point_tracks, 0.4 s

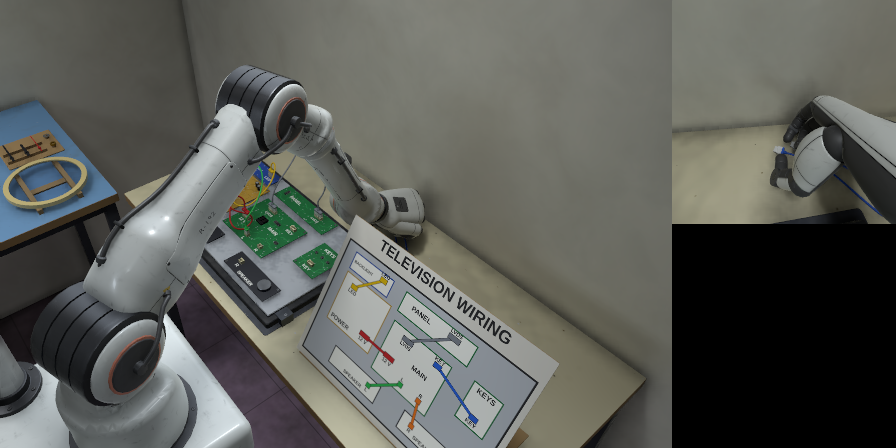R 126 -14 1448, -14 29 95, 96 -18 20, 13, tips 24 42 155, 25 91 157, 9 62 105, -14 57 93, -31 55 85. Base. Camera 967, 0 -74 -67
0: (398.7, 201.2, 1.335)
1: (380.4, 218.5, 1.445)
2: (393.3, 216.1, 1.452)
3: (0.024, 0.042, 0.155)
4: (0.025, 0.091, 0.157)
5: (0.009, 0.062, 0.105)
6: (-0.014, 0.057, 0.093)
7: (-0.031, 0.055, 0.085)
base: (0.000, 0.000, 0.000)

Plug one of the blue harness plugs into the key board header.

0: (397.8, 202.2, 1.342)
1: (379.8, 219.3, 1.452)
2: (392.4, 217.0, 1.459)
4: (0.024, 0.091, 0.157)
5: (0.009, 0.062, 0.106)
7: (-0.030, 0.055, 0.085)
